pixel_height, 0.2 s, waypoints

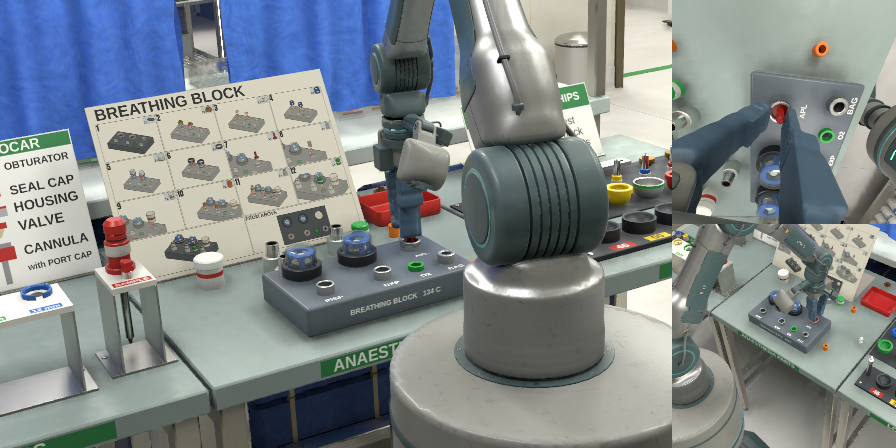R 74 590 1601, 1 100 -4, 29 -4 -96, 18. Base. Camera 673, -2 34 94, 100 6 0

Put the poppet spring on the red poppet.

R409209112 B500500500
